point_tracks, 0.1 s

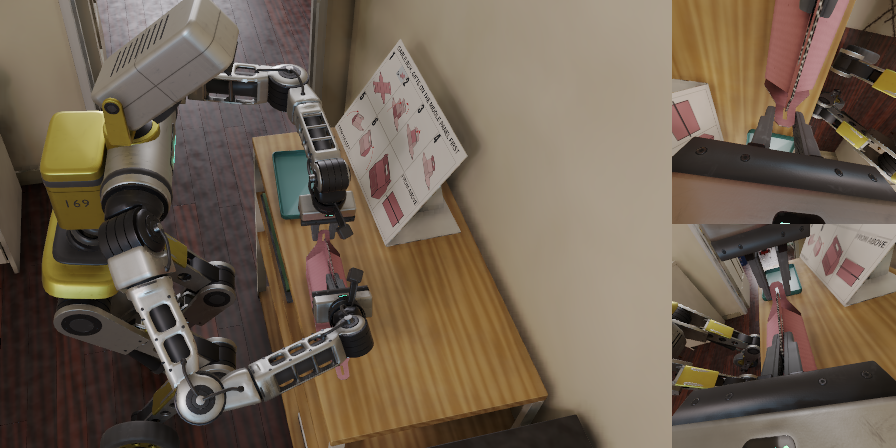R -6 115 1498, -19 -42 89, 98 -10 16, 4. L -27 21 1567, -9 54 84, -98 9 -17, 26. Base. Camera 1316, 6 -65 -76
0: (343.5, 309.7, 1.392)
1: (326.3, 279.7, 1.496)
2: (337.5, 278.5, 1.500)
10: (326.9, 200.9, 1.466)
11: (311.8, 233.6, 1.563)
12: (332.8, 231.6, 1.571)
base: (0.000, 0.000, 0.000)

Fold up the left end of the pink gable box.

0: (342.7, 309.8, 1.392)
1: (324.7, 280.3, 1.496)
2: (337.2, 278.9, 1.501)
10: (327.2, 203.3, 1.463)
11: (312.7, 235.4, 1.560)
12: (332.6, 233.5, 1.567)
